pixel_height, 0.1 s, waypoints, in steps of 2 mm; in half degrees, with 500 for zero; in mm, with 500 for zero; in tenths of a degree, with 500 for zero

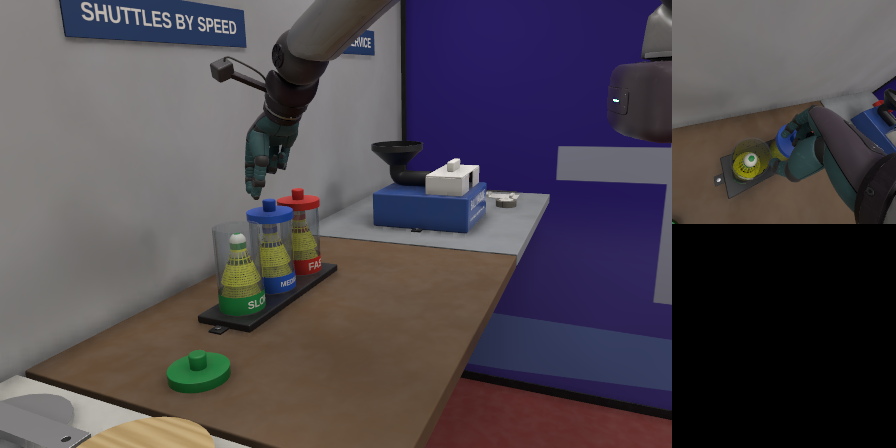R -142 162 877, -22 97 -8, -31 1 95, 23, tips 15 21 124, 15 73 125, 6 44 74, -10 41 65, -21 38 59. Base. Camera 1172, -1 25 97, 100 4 0

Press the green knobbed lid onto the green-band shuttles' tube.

R241198501500499500500t500500500i499500500m500500500r500500500l500500500 B500500500
